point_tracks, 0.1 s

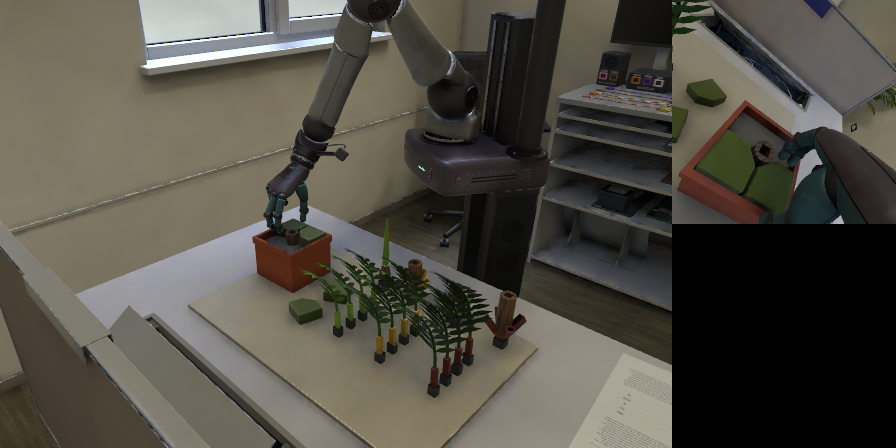R -109 -5 1233, -1 89 45, -70 32 -65, 64, tips 15 6 125, 24 86 126, 6 86 126, -10 40 60, -22 40 54. Base. Camera 673, -1 -89 -45
0: (287.2, 173.6, 1.180)
1: (302.1, 215.5, 1.260)
2: (275.4, 226.7, 1.206)
3: (0.015, 0.006, 0.125)
4: (0.024, 0.086, 0.126)
5: (0.006, 0.086, 0.126)
6: (-0.010, 0.040, 0.060)
7: (-0.022, 0.040, 0.054)
base: (0.000, 0.000, 0.000)

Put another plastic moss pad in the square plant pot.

0: (287.0, 170.5, 1.177)
1: (301.9, 212.8, 1.257)
2: (275.2, 223.8, 1.203)
3: (0.015, 0.007, 0.125)
6: (-0.010, 0.041, 0.064)
7: (-0.022, 0.040, 0.056)
